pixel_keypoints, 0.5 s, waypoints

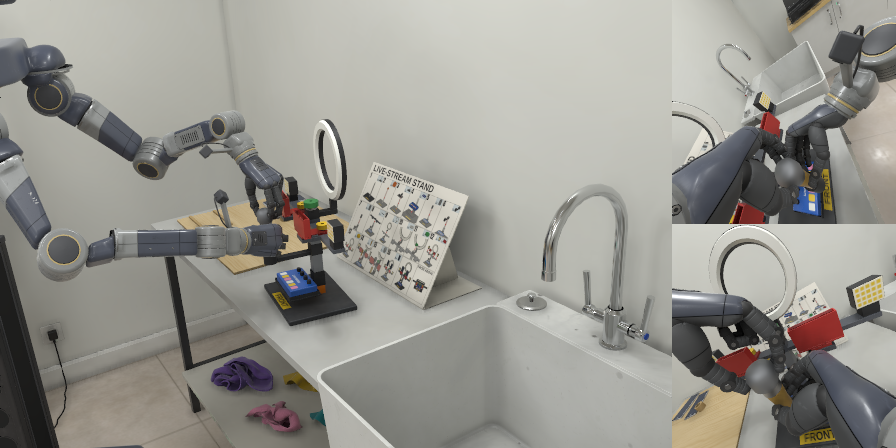R -169 28 1714, -3 7 100, 99 -10 4, 17, tips 14 29 124, 19 61 126, 3 62 125, -13 57 121, -27 58 109. L -175 -26 1697, 7 93 37, -77 -19 61, 34, tips 15 -22 124, 24 -71 126, 6 -70 125, -10 -42 57, -22 -41 52. Base. Camera 828, -8 -93 -36

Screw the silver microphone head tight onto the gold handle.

R429512499427517500436515499t503533486i501478491m502492497r500498499l500501500 L423412501426476506432488493t501505500i500495500m500495500r500501501l500500500 B500500500
